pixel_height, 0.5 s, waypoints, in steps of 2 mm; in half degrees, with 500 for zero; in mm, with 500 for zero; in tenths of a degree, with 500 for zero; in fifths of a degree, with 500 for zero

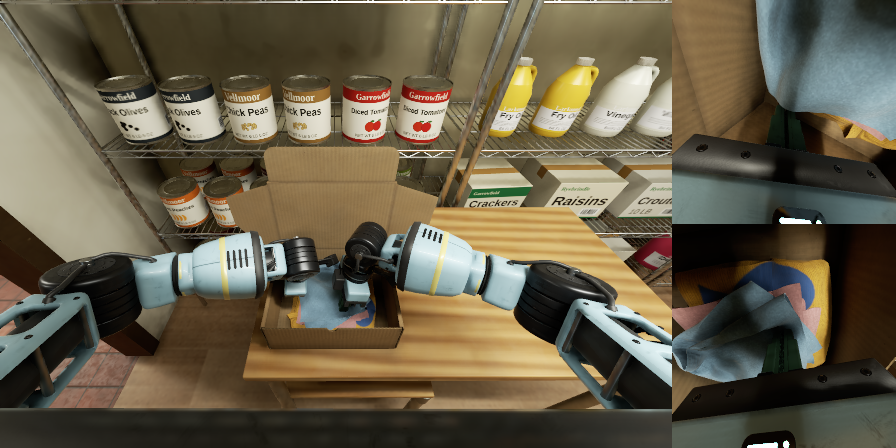R 19 589 322, -21 97 -11, 10 -9 -99, 3. L -118 593 398, -23 90 37, 5 39 -92, 2. Base. Head 0 44. Camera 1440, 0 69 72, 100 0 0

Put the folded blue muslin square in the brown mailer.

R345305425500500500504 L292278424500500500502 B500500500 E500500
